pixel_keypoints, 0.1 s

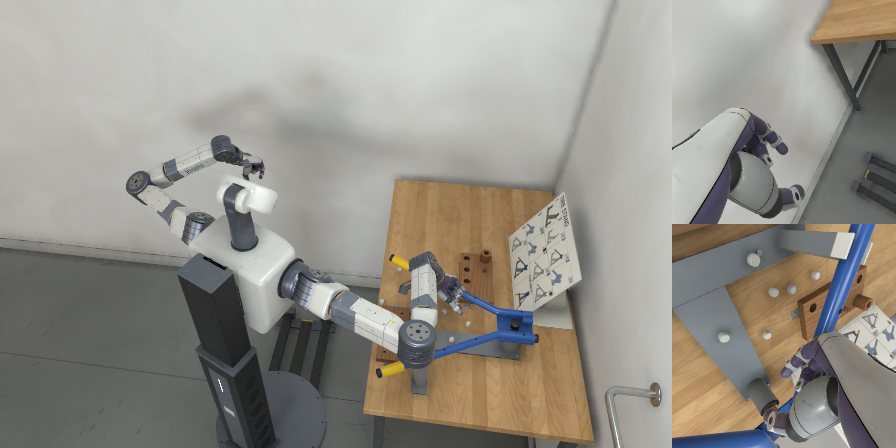R 394 273 1800, 63 78 -1, 17 -13 98, 25, tips 15 19 125, 15 75 126, 6 43 74, -10 40 66, -21 39 59. L -306 -168 2114, 2 72 70, -68 52 -52, 24, tips 15 -19 124, 15 -74 125, 6 -43 74, -10 -40 66, -21 -39 60. Base. Camera 2425, -3 -72 -70

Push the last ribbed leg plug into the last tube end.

R577581526604621525604616519t500500500i500500500m500500500r500500500l500500499 L415394500413437499424427501t500500500i499500501m500500499r500500500l500500500 B500500500
